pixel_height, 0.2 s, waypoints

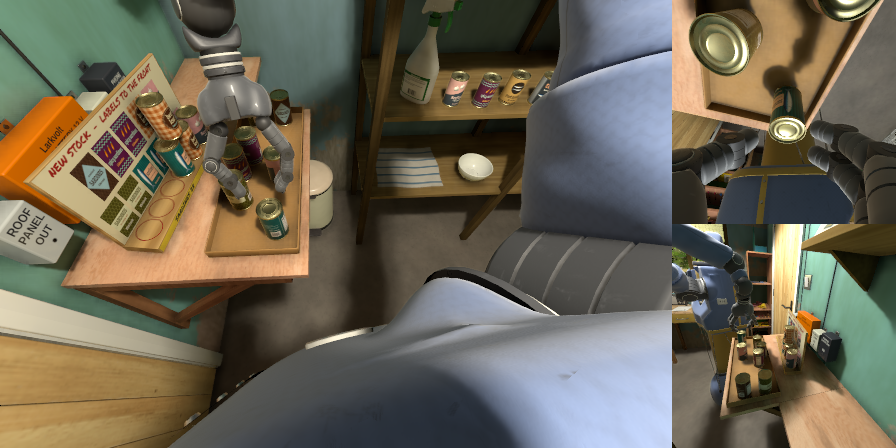R -146 367 325, 12 90 -42, 96 0 28, 54, tips 0 -39 176, 15 37 178, -15 38 178. Base. Camera 501, 0 84 54, 100 0 0

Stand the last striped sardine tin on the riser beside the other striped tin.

R262189128499495499501t500499500i500500500m500500500 B500500500
